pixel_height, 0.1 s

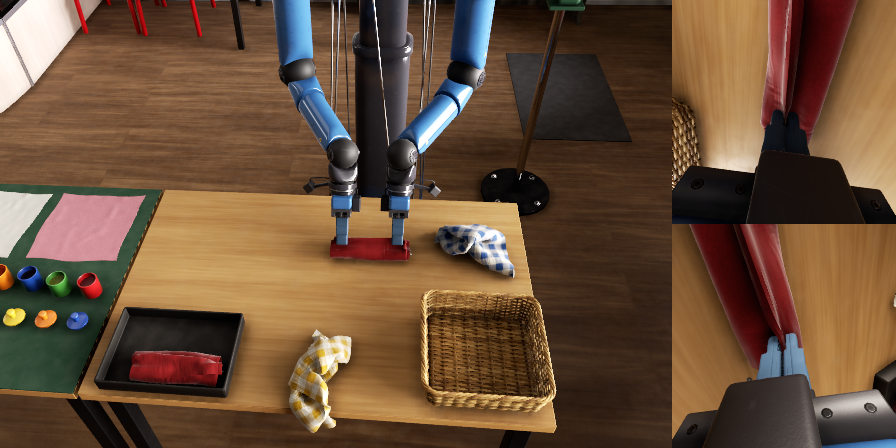R -21 1109 1025, -4 89 -46, -8 -46 -88, 6. L 121 1115 1024, -4 89 -46, 9 46 88, 4. Base. Camera 1156, -2 72 70, 100 3 0

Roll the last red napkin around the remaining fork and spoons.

R341237045498500500497 L396238037498500500496 B500500500
